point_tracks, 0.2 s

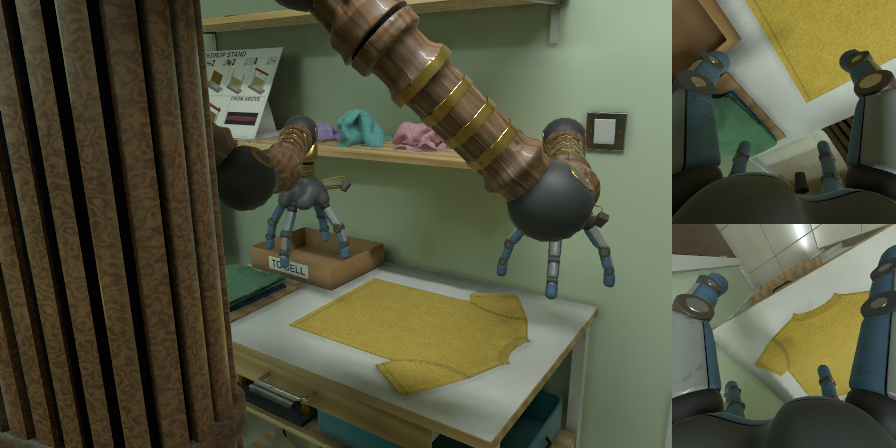R 456 103 1203, 4 96 28, -93 -7 37, 190, tips 0 -105 180, 139 0 163, 0 104 181, -139 0 163. L -74 57 1423, 3 96 28, 90 9 -42, 189, tips 0 105 180, 103 0 181, 0 -103 181, -103 0 181. Base. Camera 617, -4 -96 -28
0: (556.6, 217.2, 1.170)
1: (607.6, 277.6, 1.165)
2: (500.9, 267.2, 1.242)
3: (0.000, -0.105, 0.180)
4: (0.139, 0.000, 0.163)
5: (0.000, 0.104, 0.181)
6: (-0.139, 0.000, 0.163)
10: (302.8, 198.8, 1.390)
11: (343.3, 250.5, 1.379)
12: (269.3, 241.4, 1.467)
13: (0.000, 0.105, 0.180)
14: (0.103, 0.000, 0.181)
15: (0.000, -0.103, 0.181)
16: (-0.103, 0.000, 0.181)
base: (0.000, 0.000, 0.000)

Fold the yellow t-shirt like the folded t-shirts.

0: (553.0, 220.8, 1.157)
1: (604.3, 282.3, 1.150)
2: (497.3, 271.0, 1.230)
3: (0.000, -0.106, 0.179)
4: (0.146, 0.000, 0.157)
5: (0.000, 0.106, 0.179)
6: (-0.146, 0.000, 0.157)
10: (303.0, 200.5, 1.384)
11: (341.6, 253.6, 1.363)
12: (272.4, 242.1, 1.471)
13: (0.000, 0.106, 0.179)
14: (0.106, 0.000, 0.179)
15: (0.000, -0.106, 0.179)
16: (-0.106, 0.000, 0.179)
